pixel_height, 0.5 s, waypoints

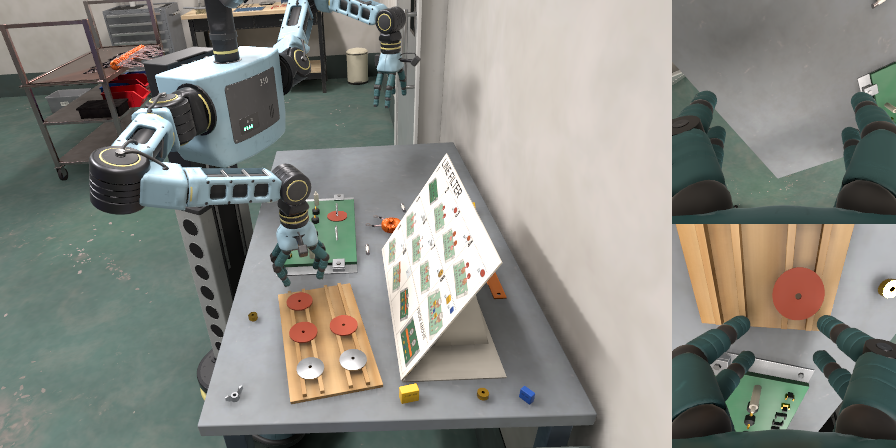R -114 640 839, 1 100 1, -97 1 -25, 57, tips 19 -37 130, 19 36 131, -19 36 131, -19 -37 131. L 143 449 1458, 0 100 0, -48 0 -88, 112, tips 19 66 131, 19 -66 131, -19 -66 131, -19 66 131. Base. Camera 713, -3 53 85, 100 6 0

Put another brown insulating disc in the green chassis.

R296283069499509501501t500501500i500500500m500500500r500500500 L390096264500500500500 B500500500
